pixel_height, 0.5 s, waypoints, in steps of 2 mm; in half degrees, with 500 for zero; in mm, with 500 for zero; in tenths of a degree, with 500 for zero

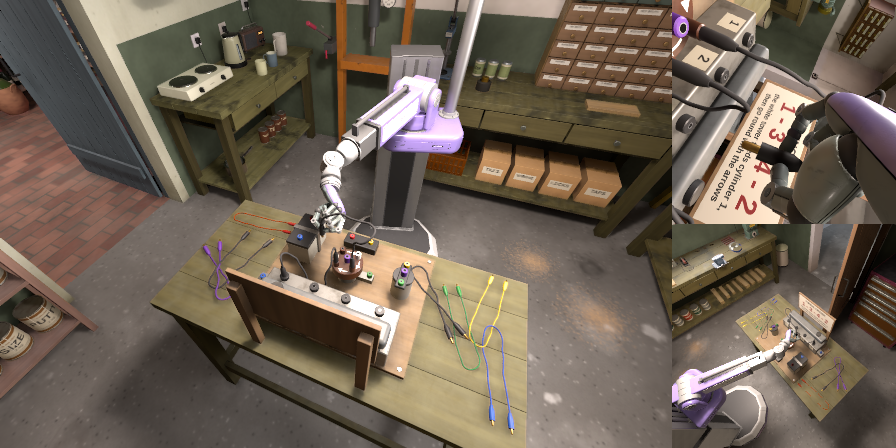R -64 663 610, -62 34 -71, 75 -2 -66, 0, tips 20 34 105, 22 59 104, 7 33 70, -8 29 64, -17 31 56. Base. Camera 1762, -2 72 69, 100 2 0

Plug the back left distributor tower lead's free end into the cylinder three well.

R309262537488494490501t499514492i499488492m500500500r499500499l501500501 B500500500
